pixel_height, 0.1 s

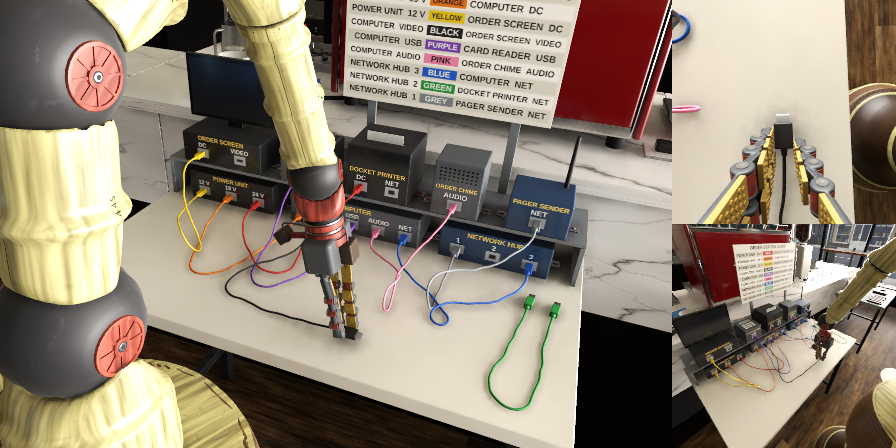R 31 643 762, 18 98 -7, -38 0 -93, 19. Base. Camera 682, 2 51 86, 100 -3 0

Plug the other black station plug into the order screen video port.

R335298080500492500481
